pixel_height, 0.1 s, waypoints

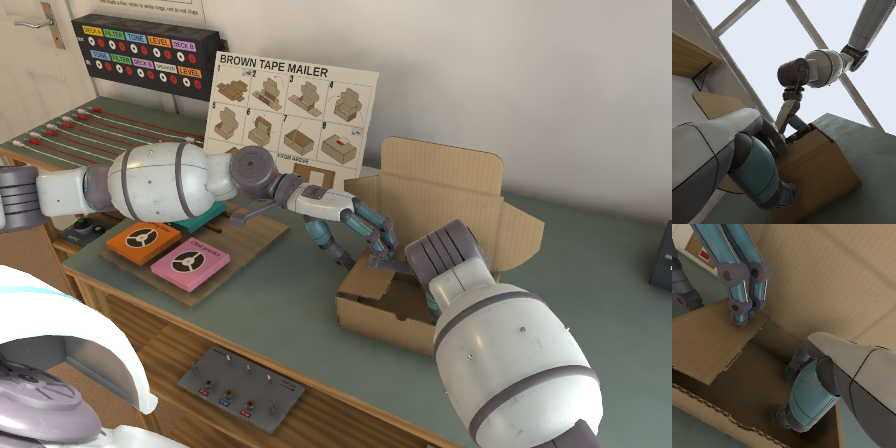R 142 687 664, 0 100 1, 44 -1 90, 27, tips 22 25 153, 22 91 155, 9 54 93. L 14 627 746, 53 80 -27, -71 60 38, 54, tips 22 -20 153, 30 -95 154, 6 -95 154. Base. Camera 710, -4 59 81, 100 6 0

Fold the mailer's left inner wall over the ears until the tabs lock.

R447321010499501500510t499491502i499503500m500500500 L371264073513500525501t499500500i499501500m500500500 B500500500
